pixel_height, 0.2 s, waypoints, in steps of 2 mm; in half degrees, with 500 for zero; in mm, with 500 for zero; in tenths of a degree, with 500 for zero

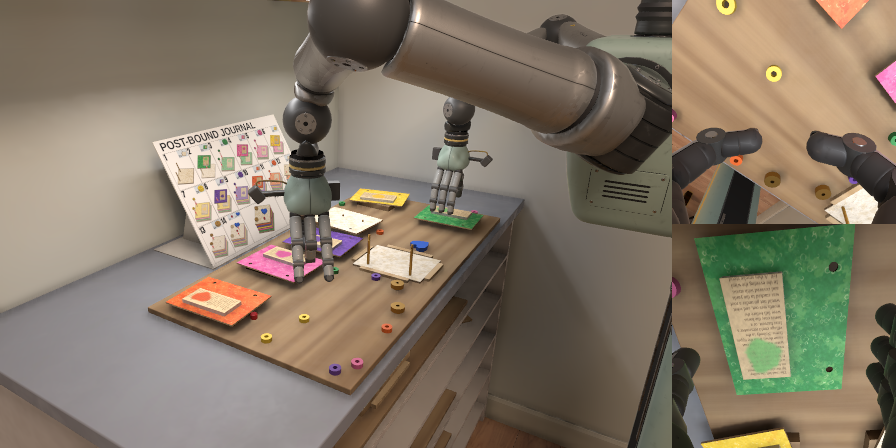R 305 435 1280, 0 100 0, -50 0 -87, 122, tips 0 -71 145, 23 69 147, 0 69 146, -23 69 147. L -45 380 806, -1 100 -1, -15 1 99, 28, tips 0 24 129, 23 -102 129, 0 -22 131, -23 -103 129. Base. Camera 1373, 0 37 93, 100 -1 0

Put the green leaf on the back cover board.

R450200467500500500499t500500500i500500499m500500500r500500499 L307254497500500500499t500499500i500500500m500499500r500500500 B500500500
